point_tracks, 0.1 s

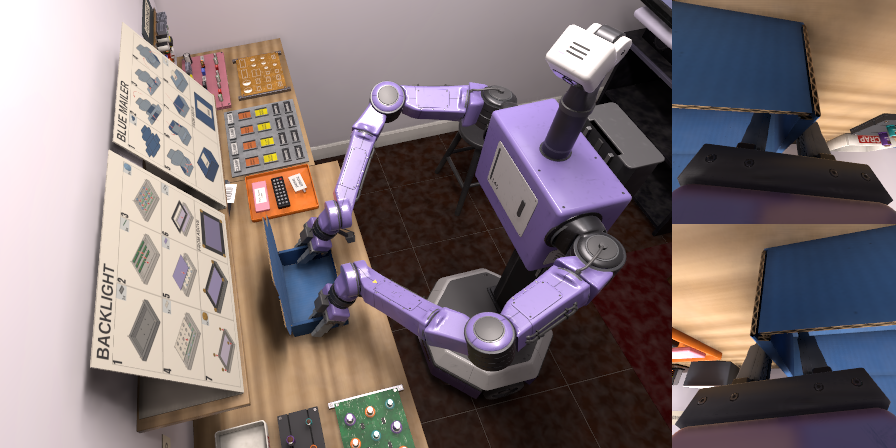R -100 85 1346, -51 53 68, 23 84 -49, 36. L -52 268 1217, -48 66 58, 21 72 -66, 36. Base. Camera 1184, -6 -57 -82
0: (320.7, 230.9, 1.265)
1: (298.9, 243.8, 1.360)
2: (302.6, 260.7, 1.332)
10: (337.2, 298.5, 1.148)
11: (317.4, 333.6, 1.199)
12: (313.6, 315.3, 1.236)
base: (0.000, 0.000, 0.000)

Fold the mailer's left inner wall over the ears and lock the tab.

0: (330.3, 205.2, 1.235)
1: (310.0, 224.3, 1.329)
2: (313.9, 240.0, 1.297)
10: (348.4, 292.5, 1.096)
11: (327.5, 324.9, 1.161)
12: (324.3, 305.0, 1.193)
